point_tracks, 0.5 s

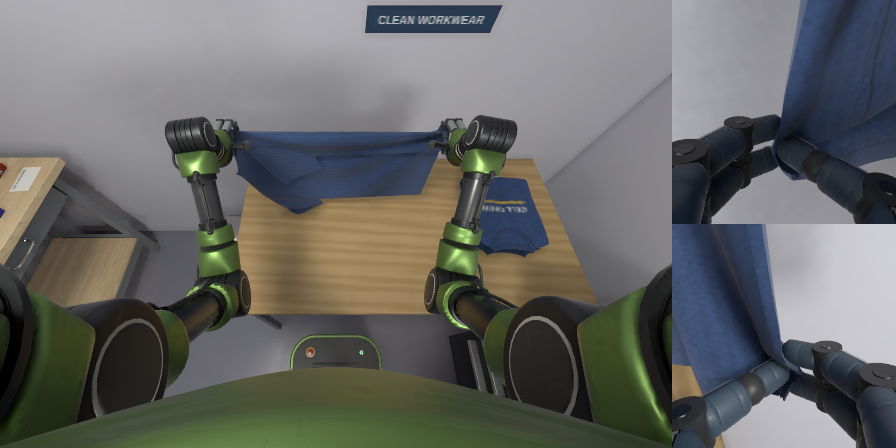R 317 -268 769, 0 -63 78, 0 -78 -63, 0, tips 0 -5 141, 12 7 144, -12 8 145. L -300 -265 768, -1 -63 78, -1 78 63, 0, tips 0 5 140, 12 -9 146, -12 -9 145. Base. Head 0 62. Camera 1003, 0 -47 -88
0: (459.7, 147.4, 0.675)
1: (443.5, 134.1, 0.775)
2: (445.3, 127.2, 0.762)
3: (0.000, -0.005, 0.141)
4: (0.012, 0.007, 0.144)
5: (-0.012, 0.008, 0.145)
10: (217.5, 148.3, 0.674)
11: (232.4, 134.9, 0.774)
12: (230.8, 128.0, 0.761)
13: (0.000, 0.005, 0.140)
14: (0.012, -0.009, 0.146)
15: (-0.012, -0.009, 0.145)
base: (0.000, 0.000, 0.000)
head: (0.000, 1.083)

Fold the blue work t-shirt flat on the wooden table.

0: (451.6, 144.6, 0.722)
1: (436.4, 136.2, 0.828)
2: (437.8, 129.6, 0.817)
3: (0.000, 0.017, 0.127)
4: (0.012, -0.013, 0.134)
5: (-0.012, -0.013, 0.133)
10: (224.9, 145.4, 0.721)
11: (238.8, 136.8, 0.827)
12: (237.5, 130.2, 0.816)
13: (0.000, -0.017, 0.126)
14: (0.012, 0.012, 0.134)
15: (-0.012, 0.013, 0.133)
head: (-0.001, 1.083)
